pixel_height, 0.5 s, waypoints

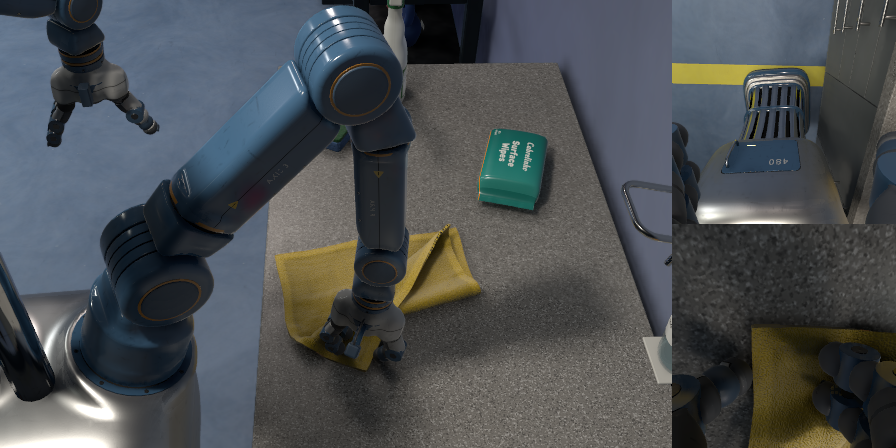R 31 1011 746, -11 99 4, -92 -12 38, 40, tips 0 -32 115, 15 31 117, -16 31 117. L -365 775 985, 0 100 0, 100 0 10, 115, tips 0 72 116, 15 -71 117, -15 -71 117. Camera 1036, -1 71 71, 100 1 0

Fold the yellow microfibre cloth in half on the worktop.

R355343022500500501476t500511500i500486500m500486500 L101125261
